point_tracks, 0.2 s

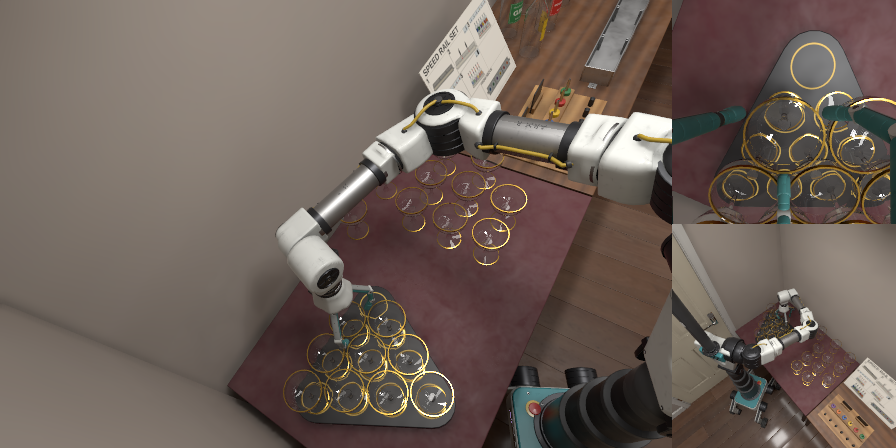R 26 222 977, 21 51 83, 82 37 -43, 93, tips 0 -53 199, 46 27 199, -46 26 199. Base. Camera 1069, -20 -51 -83
0: (335.3, 298.9, 0.877)
1: (326.3, 306.2, 1.002)
2: (366.3, 328.9, 0.953)
3: (0.000, -0.053, 0.199)
4: (0.046, 0.027, 0.199)
5: (-0.046, 0.026, 0.199)
base: (0.000, 0.000, 0.000)

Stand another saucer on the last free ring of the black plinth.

0: (335.2, 294.5, 0.866)
1: (326.0, 302.4, 0.990)
2: (366.7, 325.4, 0.941)
5: (-0.047, 0.027, 0.199)
